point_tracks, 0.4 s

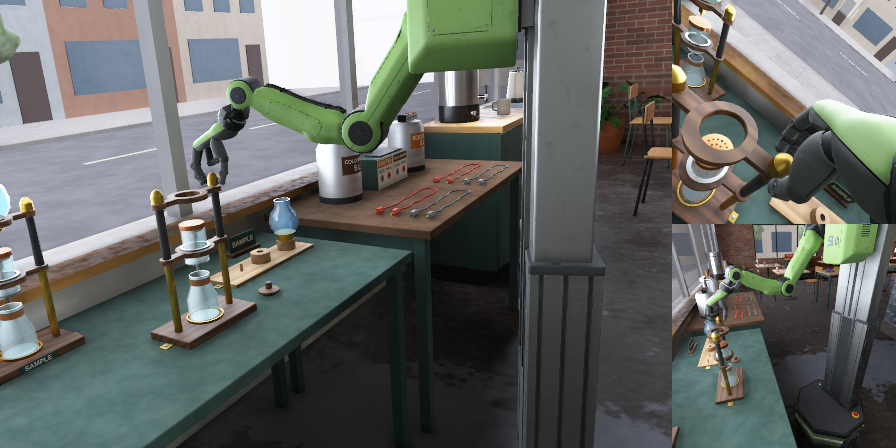R -294 -108 1359, 6 96 26, -91 -6 40, 34, tips 14 22 124, 24 71 125, 6 71 125, -10 41 60. Base. Camera 595, -7 -96 -28
0: (205.7, 127.0, 1.327)
1: (221.0, 178.0, 1.348)
2: (202.3, 177.5, 1.370)
3: (0.014, 0.022, 0.124)
4: (0.024, 0.071, 0.125)
5: (0.006, 0.071, 0.125)
6: (-0.010, 0.041, 0.060)
base: (0.000, 0.000, 0.000)

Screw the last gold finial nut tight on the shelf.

0: (202.5, 126.0, 1.325)
1: (220.9, 176.3, 1.347)
2: (201.5, 176.9, 1.368)
3: (0.015, 0.022, 0.124)
5: (0.006, 0.072, 0.125)
6: (-0.010, 0.040, 0.066)
